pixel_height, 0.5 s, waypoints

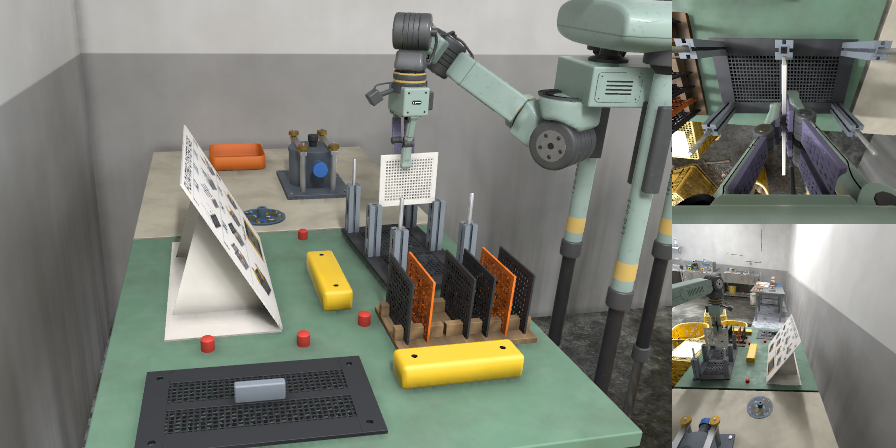R 145 326 1242, 0 100 1, -28 -1 96, 3. Base. Camera 549, 1 35 94, 100 -2 0

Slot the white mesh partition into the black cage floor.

R402178181500500500497
